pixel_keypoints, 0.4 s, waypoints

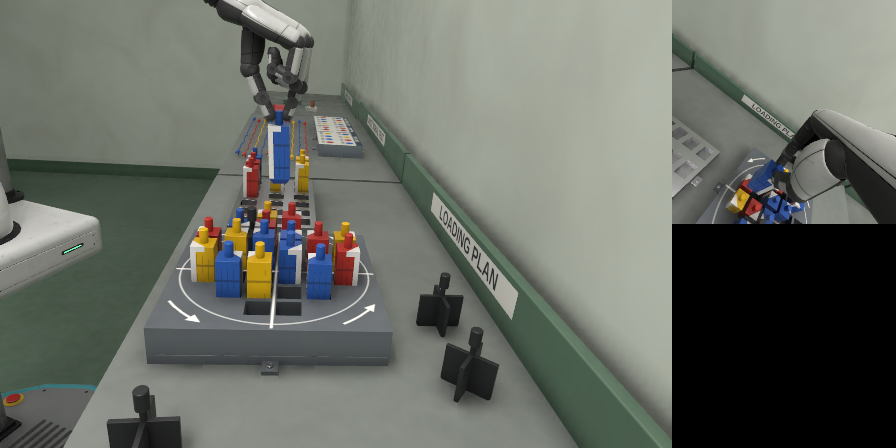R -95 -196 808, 0 91 41, 99 -7 15, 1, tips 21 49 176, 23 78 179, 9 64 89, -14 60 80, -31 59 72. Camera 443, 7 -92 -37

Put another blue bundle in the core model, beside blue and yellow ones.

R426232355425359363436358363t501515495i502484494m500500500r500500500l501500500
